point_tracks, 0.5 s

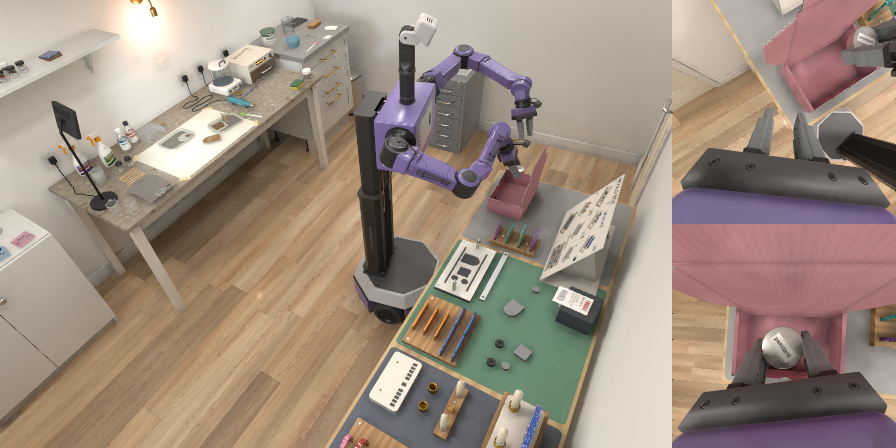R 784 -226 1966, 54 71 44, -36 68 -64, 47. L 855 -405 2054, 21 93 30, -96 25 -10, 30. Base. Camera 1461, -11 -71 -70
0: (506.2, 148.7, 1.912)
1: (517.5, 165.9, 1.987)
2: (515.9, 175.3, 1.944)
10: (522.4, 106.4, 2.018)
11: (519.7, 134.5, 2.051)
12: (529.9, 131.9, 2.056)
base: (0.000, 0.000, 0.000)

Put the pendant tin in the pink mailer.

0: (509.9, 161.0, 2.001)
1: (520.8, 177.4, 2.073)
2: (518.9, 186.0, 2.034)
10: (522.4, 106.4, 2.018)
11: (519.7, 134.5, 2.051)
12: (529.9, 131.9, 2.057)
